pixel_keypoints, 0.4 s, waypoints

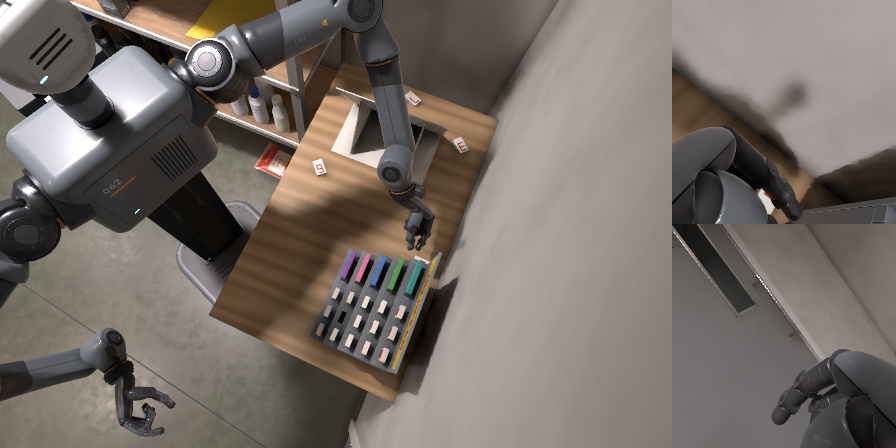R -396 443 938, 93 34 11, -26 86 -43, 23, tips 16 19 123, 26 74 125, 6 44 75, -13 40 67. L 200 51 1045, -15 96 25, -79 3 -61, 0, tips 16 -37 124, 24 -56 125, 6 -44 75, -13 -40 67. Base. Camera 1145, 0 -31 -95

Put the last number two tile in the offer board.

R276763500333769502323803498t500500500i500500500m500500500r500500500 L600475505582533538588533532t500500500i500500500m500500500r500500500 B500500500
